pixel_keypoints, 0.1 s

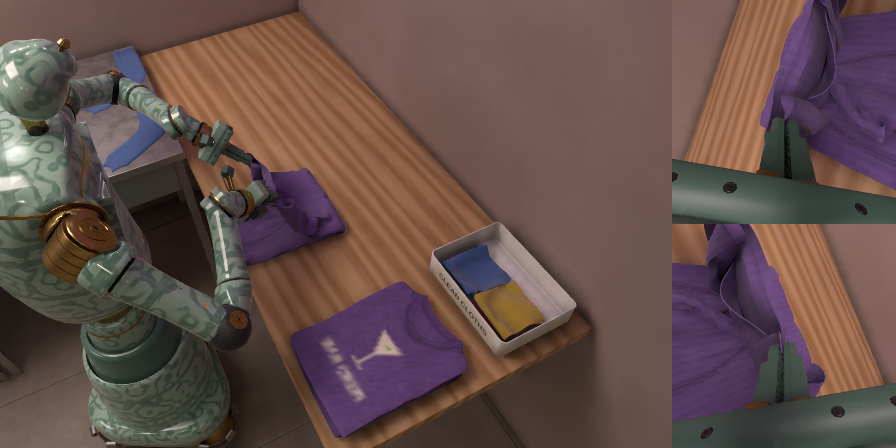R -165 -69 1403, 46 -14 88, 67 -60 -45, 3. L -248 -180 1501, 81 41 42, -55 79 28, 3. Base. Camera 1984, -3 -64 -77

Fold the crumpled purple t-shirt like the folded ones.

R407468500434462499437457501 L371372500407410501413396499 B500500500
